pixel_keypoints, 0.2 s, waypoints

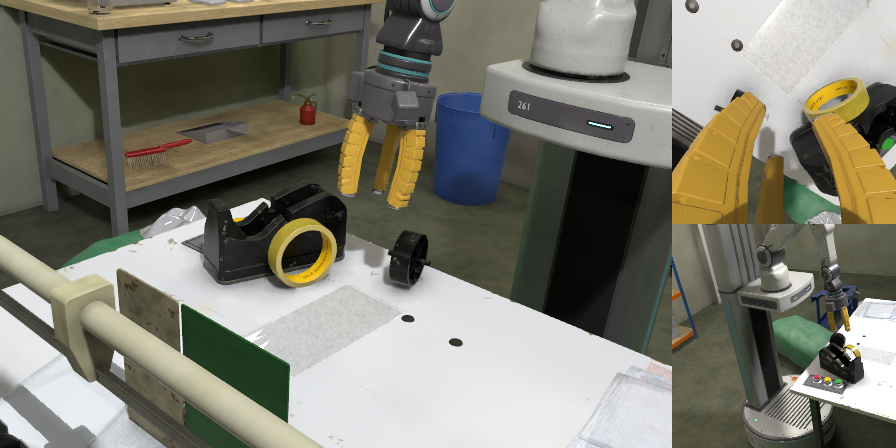R 47 -37 870, -20 93 30, -94 -10 -32, 49. Camera 1212, 5 -91 -41

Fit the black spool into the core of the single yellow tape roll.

R601317502613464515540454483
